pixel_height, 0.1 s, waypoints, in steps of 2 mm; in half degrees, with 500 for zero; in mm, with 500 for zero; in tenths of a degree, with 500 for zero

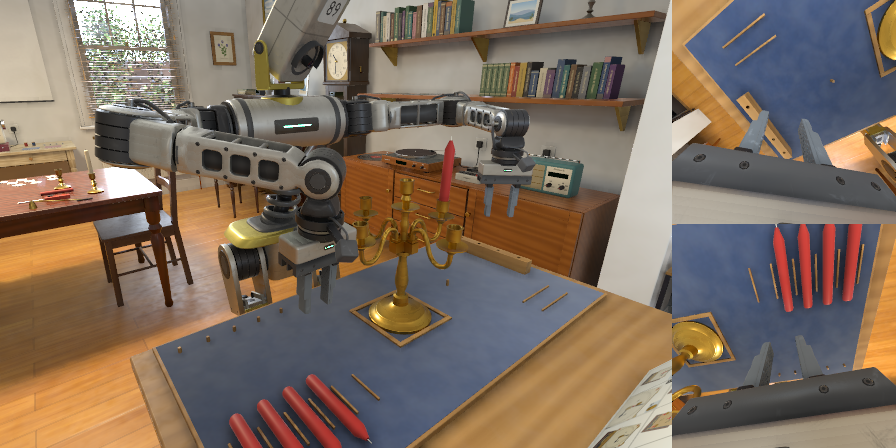R -35 326 533, -7 99 8, -77 0 -64, 32. L 395 303 893, 0 100 0, -99 0 13, 43. Base. Camera 1316, 0 35 94, 100 1 0

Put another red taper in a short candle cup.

R323350462504501503500 L498210507 B500500499
